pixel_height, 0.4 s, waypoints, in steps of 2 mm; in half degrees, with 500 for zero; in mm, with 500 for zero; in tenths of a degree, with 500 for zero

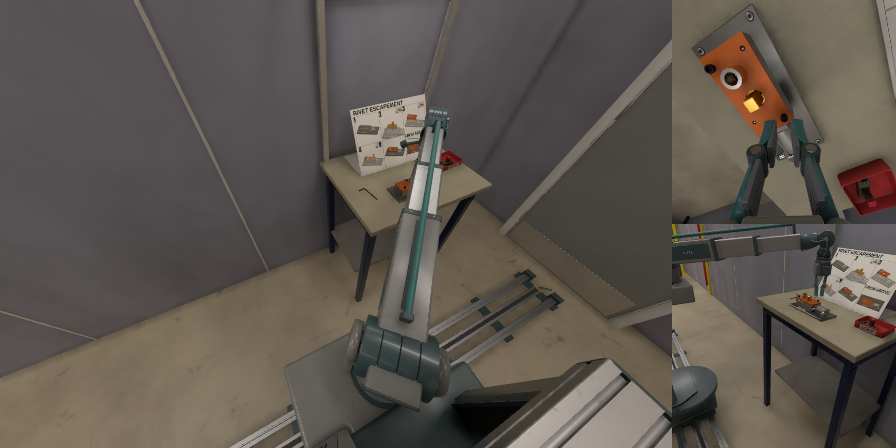R 367 614 826, 0 100 0, 2 0 100, 15. Base. Camera 1558, 0 77 64, 100 0 0

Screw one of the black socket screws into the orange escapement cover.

R416173459500419499500 B500500500
